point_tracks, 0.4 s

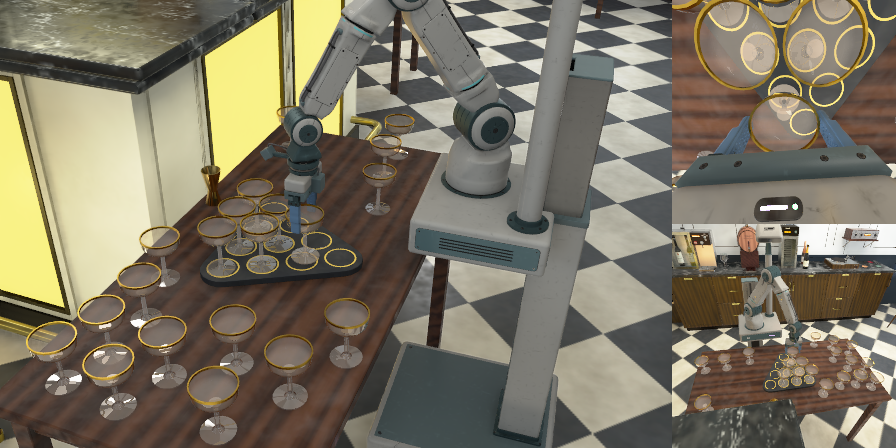R -73 -16 1639, -2 84 53, 32 -50 80, 87. Base. Camera 1015, 1 -84 -54
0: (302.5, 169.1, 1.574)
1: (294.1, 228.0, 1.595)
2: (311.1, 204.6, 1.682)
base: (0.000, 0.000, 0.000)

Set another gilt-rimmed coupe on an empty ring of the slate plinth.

0: (300.2, 172.6, 1.582)
1: (292.3, 230.6, 1.605)
2: (308.6, 208.2, 1.688)
